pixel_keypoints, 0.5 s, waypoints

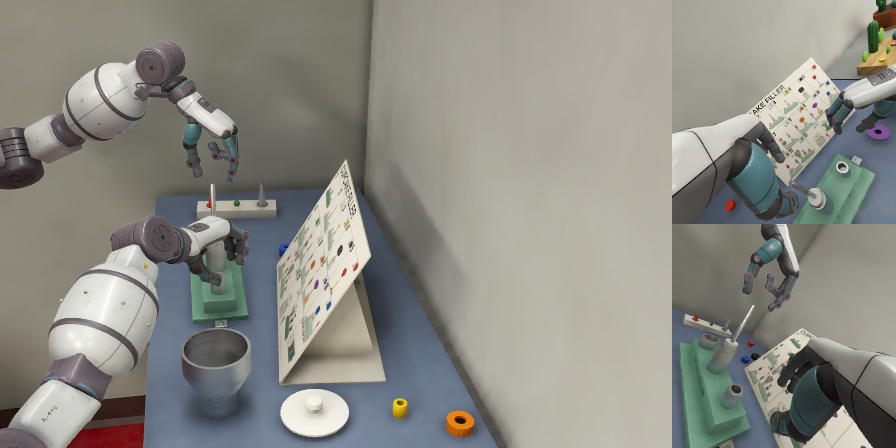R -223 86 1482, 26 64 73, 55 -71 43, 40, tips 22 28 153, 33 88 154, 9 88 155. L -265 -114 1602, -3 89 45, -97 -13 18, 32, tips 21 -22 153, 22 -94 155, 9 -54 92. Base. Camera 914, 3 -89 -45

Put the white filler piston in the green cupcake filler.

R366506500378581499399545501t500500500i500500500m500500499 L389354502382431501401434502t500500500i500501500m500500500 B500500500
